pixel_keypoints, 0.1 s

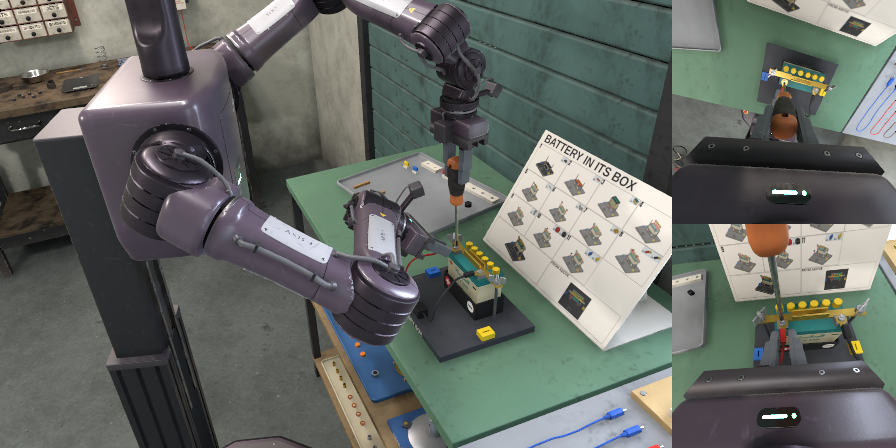R 218 49 1178, 79 33 51, 33 47 -82, 13. L 232 -97 1100, 8 85 52, 49 42 -76, 31. Base. Camera 814, -8 -85 -52

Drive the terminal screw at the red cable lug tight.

R562506500 L622335498630427506610420490 B500500500
